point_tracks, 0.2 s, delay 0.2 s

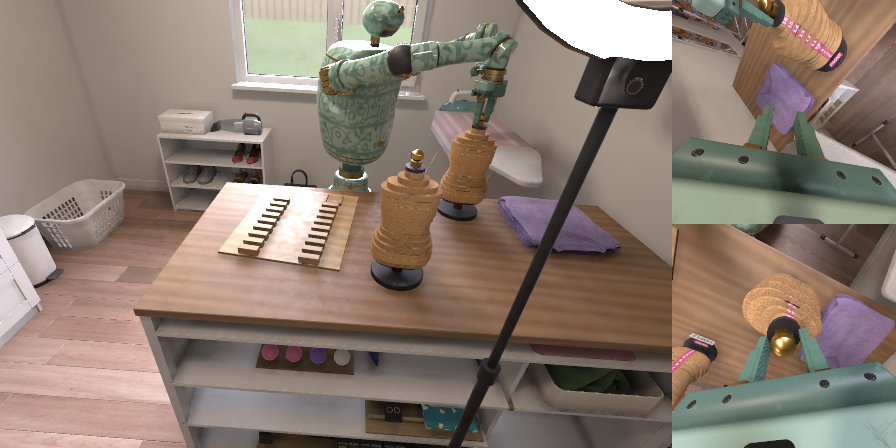R 480 -347 1136, -5 85 53, 83 -26 49, 40. L 584 -516 1276, 5 98 -18, -28 19 94, 29. Base. Camera 1443, 5 -84 -53
0: (491.0, 78.9, 1.072)
1: (474.7, 118.8, 1.122)
2: (486.1, 116.8, 1.151)
10: (488.5, 54.6, 1.298)
11: (488.3, 87.2, 1.299)
12: (497.7, 79.7, 1.253)
base: (0.000, 0.000, 0.000)

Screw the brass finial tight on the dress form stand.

0: (491.1, 78.9, 1.073)
1: (482.7, 120.3, 1.111)
2: (478.6, 115.4, 1.162)
10: (488.5, 54.6, 1.298)
11: (488.3, 87.3, 1.299)
12: (497.7, 79.7, 1.253)
